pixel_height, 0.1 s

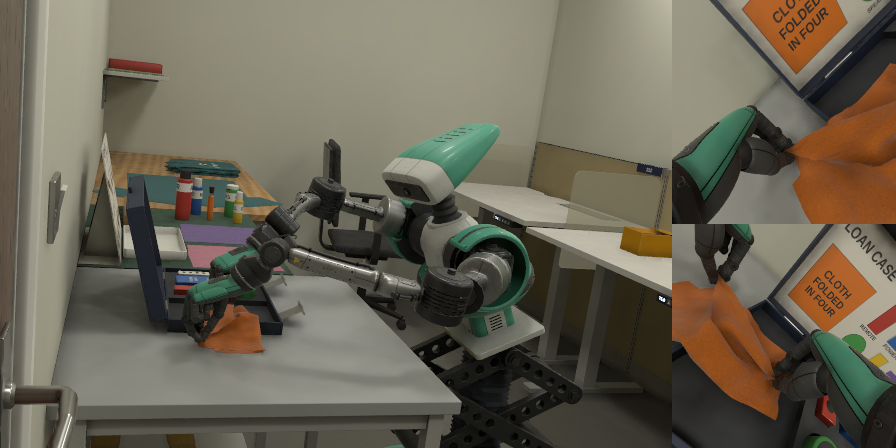R -190 512 1579, -11 99 -7, -89 -13 -44, 0, tips 15 36 125, 25 48 125, 7 48 126, -10 43 56, -22 41 51. L -205 512 1378, -13 99 0, 99 13 3, 0, tips 14 -39 125, 24 -47 125, 5 -47 125, -10 -43 56, -22 -42 51. Base. Camera 541, 2 19 98, 99 -12 0

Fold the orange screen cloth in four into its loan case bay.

R223301033t501515495i497494497m499493497r500500500l501499500 L204328040t503485495i498505498m500506497r500500500l500500500 B500500500
